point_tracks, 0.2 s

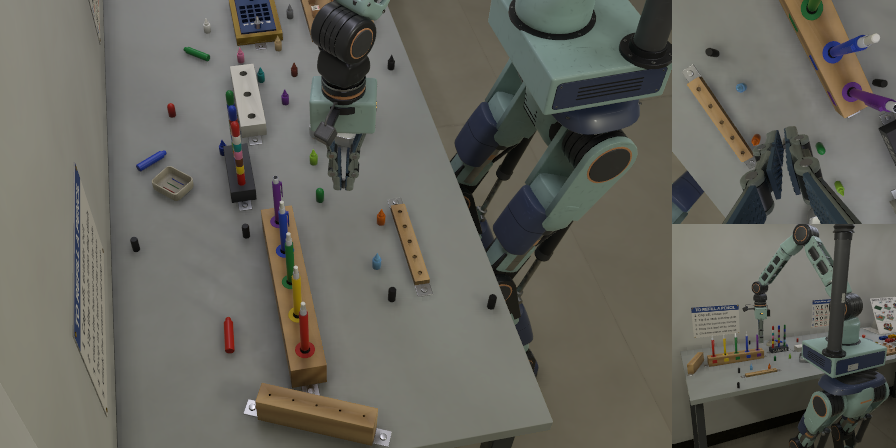R 12 -75 1370, 1 65 76, -100 -4 4, 5. Base. Camera 1921, 0 -65 -76
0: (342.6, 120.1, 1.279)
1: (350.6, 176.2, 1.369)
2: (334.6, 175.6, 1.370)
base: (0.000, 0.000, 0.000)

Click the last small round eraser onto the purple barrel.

0: (311.1, 107.0, 1.253)
1: (319.4, 165.1, 1.343)
2: (306.6, 164.6, 1.344)
